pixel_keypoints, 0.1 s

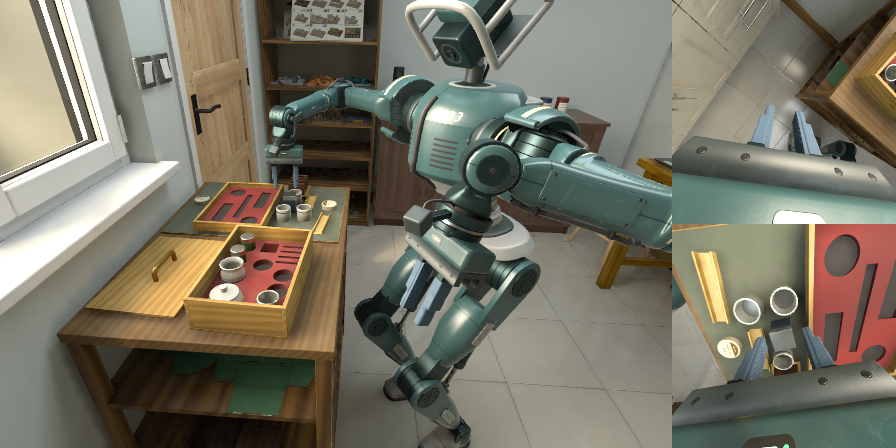R -159 -128 1175, -2 88 48, -100 0 -5, 50. L 111 115 508, -33 88 34, -37 -45 81, 26. Base. Camera 578, 1 -87 -49

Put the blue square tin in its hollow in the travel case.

R449386521462439521441440520 L617510500 B500500500
